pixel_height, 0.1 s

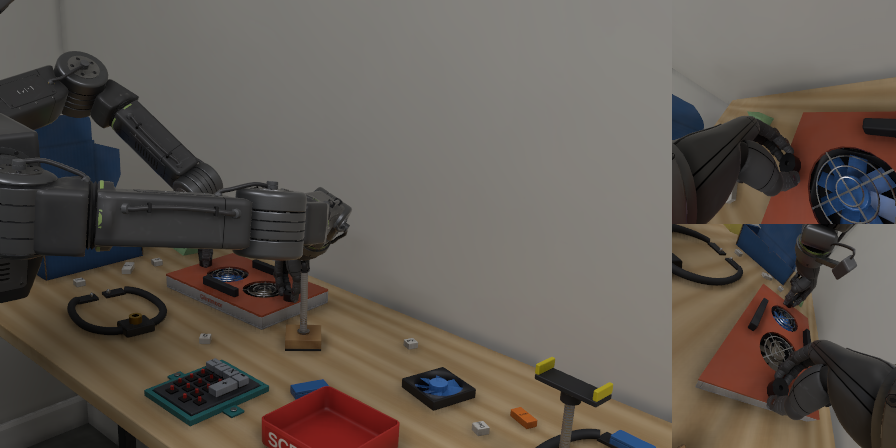R -67 587 1385, 0 100 0, -51 0 86, 20, tips 13 22 105, 20 55 105, 5 55 105, -9 36 47, -18 35 43. L -242 587 1544, 0 100 0, 18 0 -98, 20, tips 12 -23 104, 21 -55 106, 4 -56 105, -8 -35 47, -18 -35 43. Base. Camera 629, 1 31 95, 100 -3 0

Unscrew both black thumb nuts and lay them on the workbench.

R289291042499515500502t500499500i500502500m500502500r500500500l500500500 L205258041500515501502t500502500i500499500m500499500r500500500l500500500 B500500500
